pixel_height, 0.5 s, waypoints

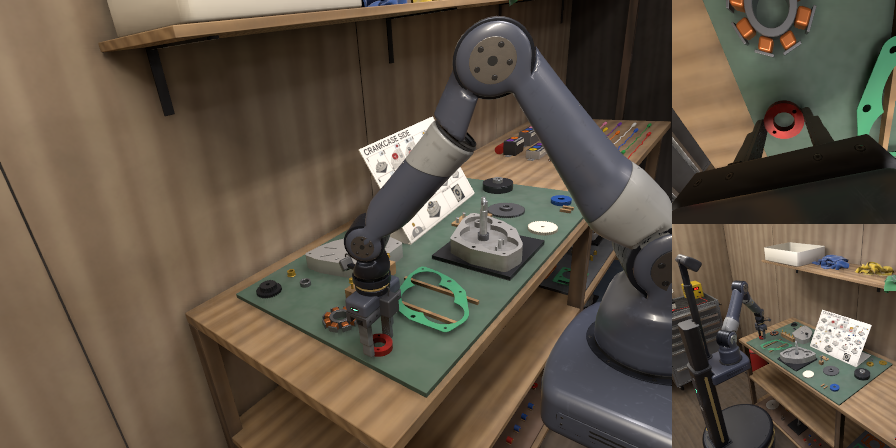R 12 552 682, 0 100 0, 65 0 76, 53. Base. Camera 581, -5 40 92, 99 13 0

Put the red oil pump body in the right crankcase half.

R385315072500504500494 B500500500
